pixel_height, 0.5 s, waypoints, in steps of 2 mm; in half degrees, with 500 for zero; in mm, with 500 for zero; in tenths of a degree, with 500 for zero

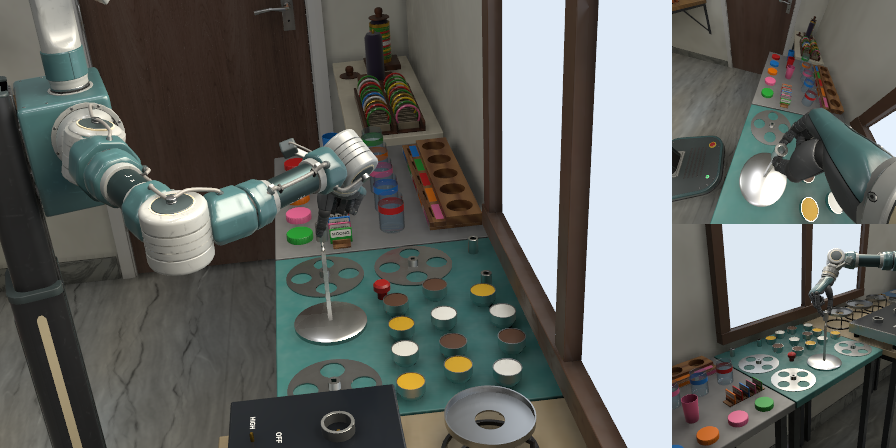R -89 731 1428, -34 94 7, 18 0 98, 7, tips 15 31 124, 16 61 125, 6 45 63, -10 43 56, -22 42 51. Base. Camera 1745, -4 46 89, 100 9 0

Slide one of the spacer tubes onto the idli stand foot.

R322237494500500500493t503513497i502489496m500499501r500500500l501500500
